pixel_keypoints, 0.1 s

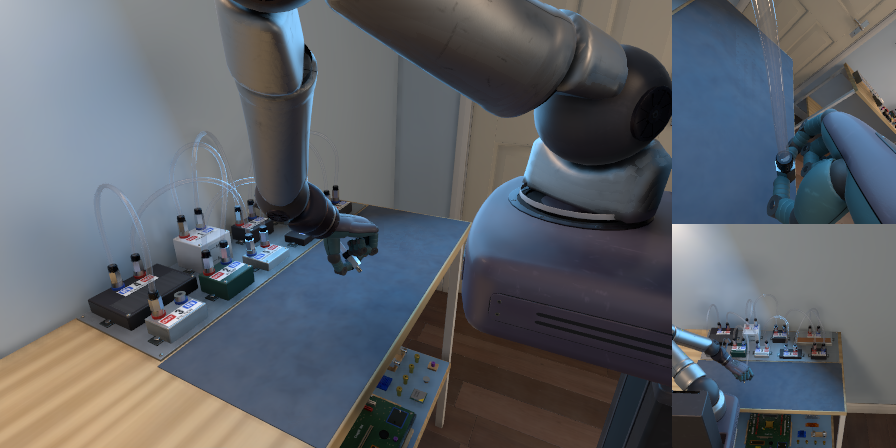R 36 80 740, 23 87 44, 65 -47 59, 5, tips 17 33 107, 18 61 109, 6 45 63, -10 43 56, -22 42 51. Base. Camera 451, -3 -91 -40

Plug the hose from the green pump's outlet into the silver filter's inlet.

R498460483500549503506540501t504525483i506474480m500500500r500500500l500500500
